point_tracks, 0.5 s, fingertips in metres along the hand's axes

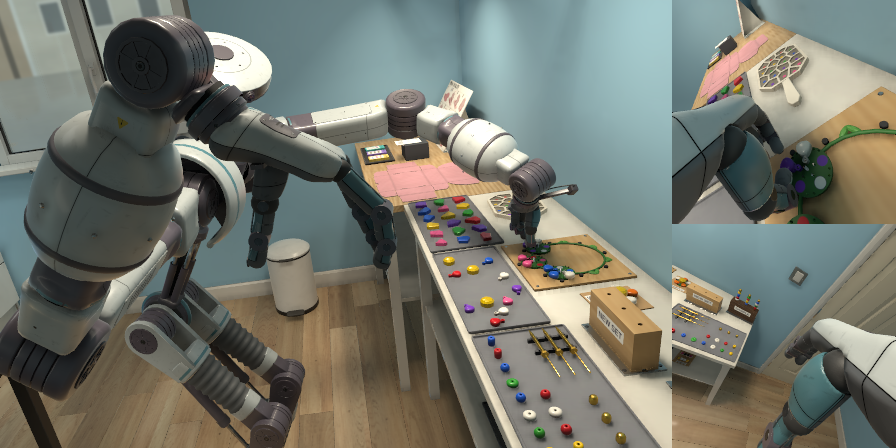R -21 29 598, 14 92 37, 98 -7 -19, 119, tips 21 -14 152, 30 130 154, 6 130 155. L 522 50 1484, 13 92 38, 0 38 -92, 13, tips 24 -35 133, 26 -82 136, 8 -55 93. Camera 1546, -13 -92 -37
0: (299.0, 144.5, 0.553)
1: (257.1, 253.0, 0.611)
2: (378.7, 245.4, 0.584)
3 thumb: (0.021, -0.014, 0.152)
4 index: (0.030, 0.130, 0.154)
5 middle: (0.006, 0.130, 0.155)
10: (524.2, 200.7, 1.439)
11: (525.9, 243.6, 1.469)
12: (522.1, 238.7, 1.499)
13 thumb: (0.024, -0.035, 0.133)
14 index: (0.026, -0.082, 0.136)
15 middle: (0.008, -0.055, 0.093)

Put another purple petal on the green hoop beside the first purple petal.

0: (298.7, 144.4, 0.553)
1: (256.8, 252.9, 0.611)
2: (378.4, 245.3, 0.584)
10: (509.3, 202.7, 1.374)
11: (510.8, 247.8, 1.404)
12: (508.7, 242.2, 1.435)
13 thumb: (0.024, -0.034, 0.133)
